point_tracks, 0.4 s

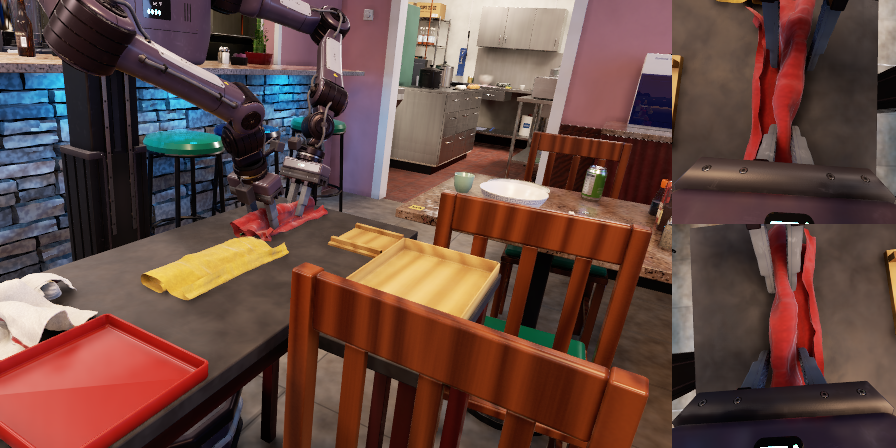R -159 -8 1086, 12 78 61, 86 23 -46, 41. L -100 -33 1172, -27 96 -1, -85 -23 46, 18. Base. Camera 379, 8 -94 -33
0: (251.8, 174.3, 1.012)
1: (252.9, 216.5, 1.100)
2: (274.7, 222.8, 1.072)
10: (306.9, 161.1, 1.173)
11: (287.2, 207.4, 1.181)
12: (300.1, 210.9, 1.164)
base: (0.000, 0.000, 0.000)

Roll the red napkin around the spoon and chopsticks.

0: (252.1, 174.1, 1.012)
1: (254.2, 216.7, 1.098)
2: (273.8, 222.4, 1.073)
10: (307.0, 161.2, 1.173)
11: (287.8, 207.6, 1.180)
12: (299.3, 210.7, 1.164)
